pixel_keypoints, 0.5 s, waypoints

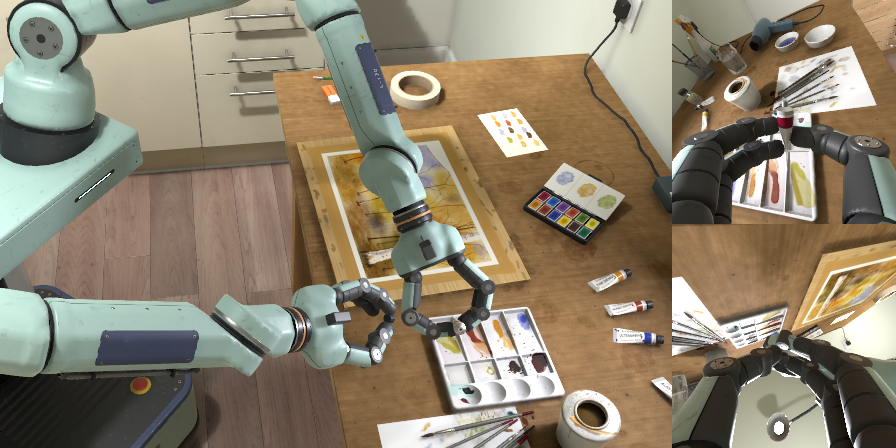R 65 144 1152, 67 3 75, -25 -93 26, 8, tips 0 -14 177, 15 21 178, -15 13 180. L 195 166 1206, 39 92 -1, -92 39 1, 7, tips 0 18 158, 15 -14 160, -15 -10 159. Camera 1077, 4 -69 -72

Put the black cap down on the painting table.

R486607546541632538544614532t500508497i500500500m500486495 L621558484639665503648657511t500495498i500504498m500504498
